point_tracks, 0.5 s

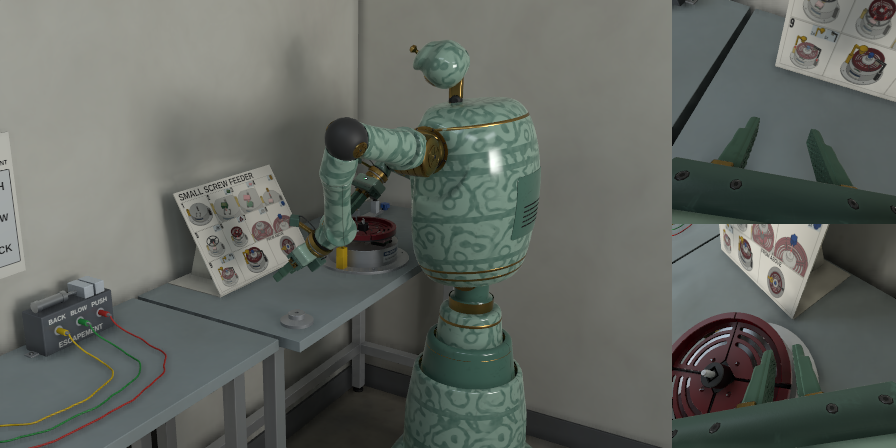R 40 -46 2391, -64 76 -15, -49 -25 84, 21. L -129 123 1963, -64 55 54, 48 -26 84, 57. Base. Camera 784, 0 -96 -29
0: (372.1, 179.3, 2.408)
1: (351.2, 209.8, 2.374)
2: (344.6, 206.7, 2.408)
10: (314.1, 246.3, 1.899)
11: (292.5, 266.7, 1.995)
12: (276.4, 276.0, 1.931)
base: (0.000, 0.000, 0.000)

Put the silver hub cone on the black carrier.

0: (387.4, 173.1, 2.449)
1: (362.8, 202.6, 2.421)
2: (357.8, 196.1, 2.497)
10: (328.0, 268.0, 1.808)
11: (306.7, 287.7, 1.908)
12: (288.7, 297.9, 1.846)
